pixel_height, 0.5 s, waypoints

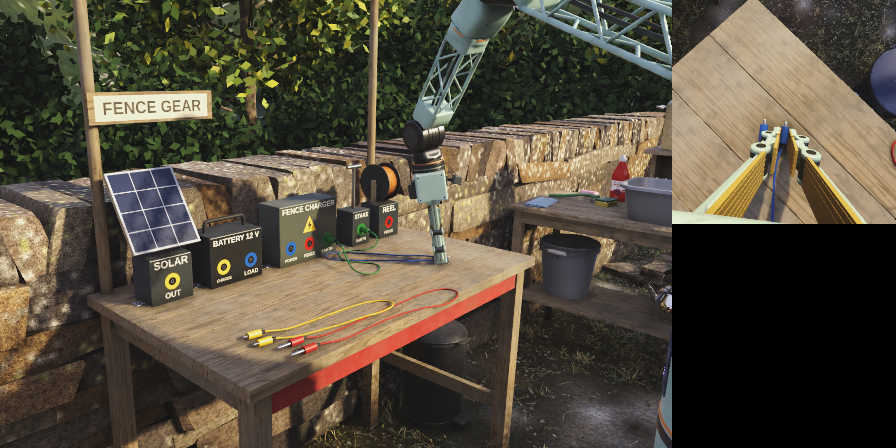R 293 488 1573, 17 98 -3, -12 0 -99, 14. Base. Camera 514, 0 25 97, 100 -1 0

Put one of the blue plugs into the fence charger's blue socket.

R433242059500493500486 B500500500
